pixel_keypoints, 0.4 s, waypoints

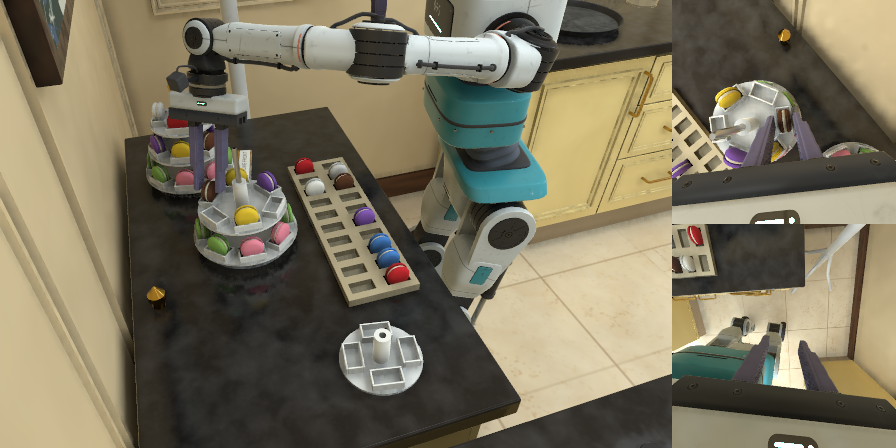R 101 -492 1303, 1 77 64, -10 -63 77, 50. L -235 -75 1006, -7 92 38, -97 -15 18, 31. Base. Camera 707, -1 -77 -64

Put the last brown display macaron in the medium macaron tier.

R543127500 L397303502383395507406404501
